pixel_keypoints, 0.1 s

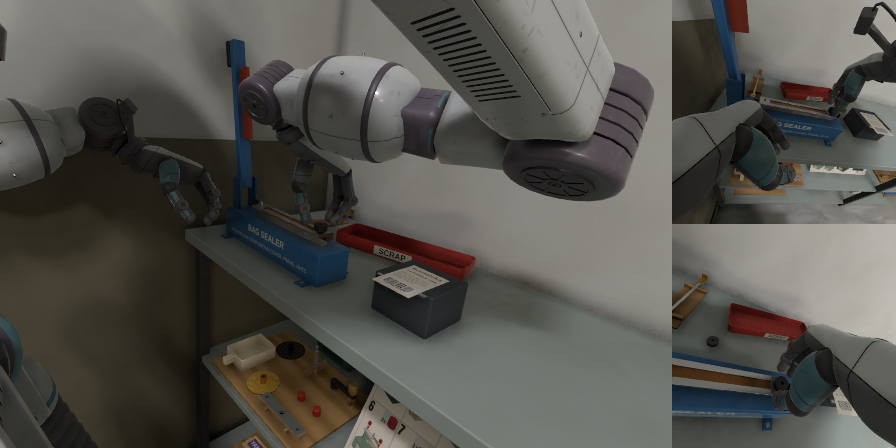R -32 -17 755, -10 95 29, 92 -2 40, 34, tips 21 30 153, 34 84 154, 9 85 154. L -277 -22 764, 46 86 -23, -57 8 -82, 30, tips 21 -33 153, 30 -83 155, 6 -83 155. Base. Camera 334, 10 -95 -29

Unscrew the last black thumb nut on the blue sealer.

R489404504471492505493491502t500500500m500501500 L343410500352484497375482503t500500500i500500500m500500500 B500500500
